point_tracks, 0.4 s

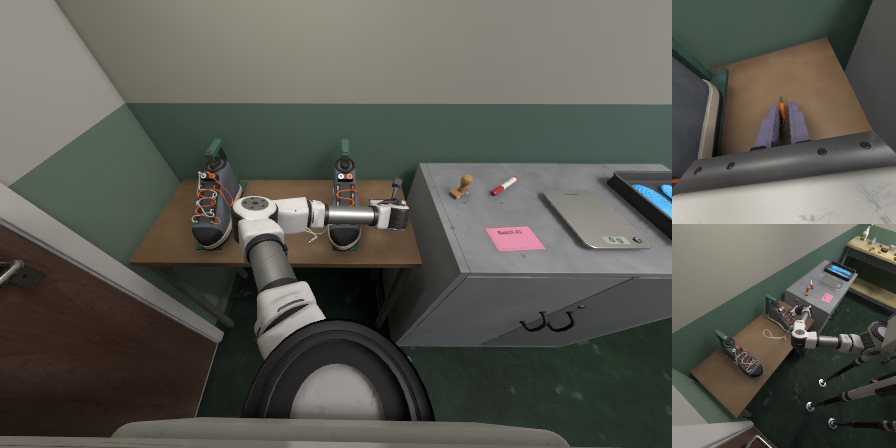R 166 -81 826, 1 -28 96, 100 1 0, 15. Base. Camera 602, 0 -63 -77
0: (387.0, 207.8, 0.710)
1: (375.2, 200.9, 0.826)
2: (384.6, 201.0, 0.826)
base: (0.000, 0.000, 0.000)

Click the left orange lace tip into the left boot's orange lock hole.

0: (386.8, 207.2, 0.713)
1: (377.1, 200.5, 0.828)
2: (382.5, 200.6, 0.828)
